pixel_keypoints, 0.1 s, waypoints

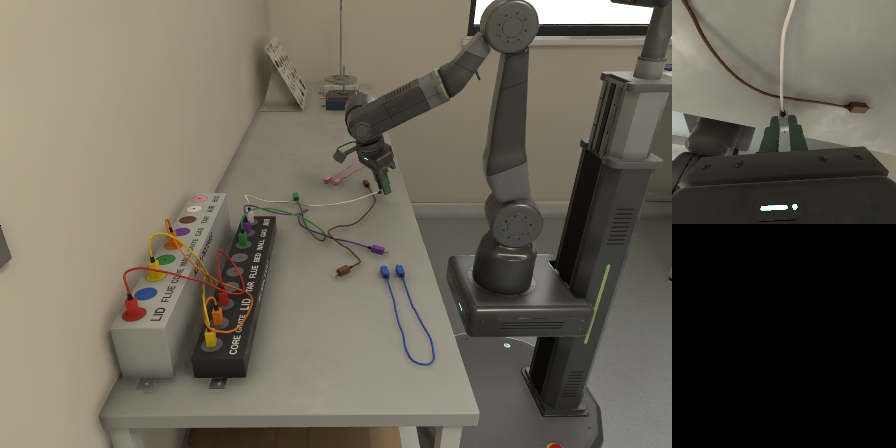R 129 -95 1308, 31 76 57, -43 -42 80, 13. Base. Camera 567, 0 -89 -46

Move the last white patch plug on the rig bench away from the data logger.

R535402508548460511545456504 B500500500
